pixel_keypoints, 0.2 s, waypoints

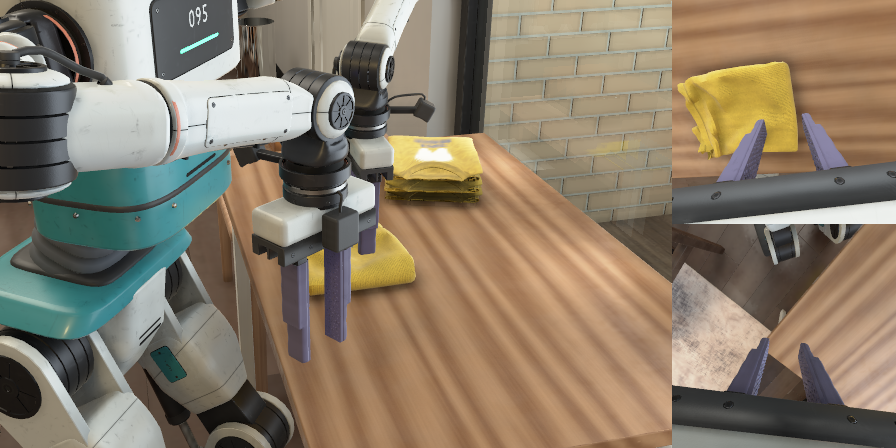R -19 121 903, 0 90 43, 70 -31 64, 43. L 36 16 1247, -1 87 49, 27 48 -84, 52. Base. Camera 638, 0 -90 -43

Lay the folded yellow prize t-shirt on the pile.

R479518500 L526417504530544503516508503 B500500500
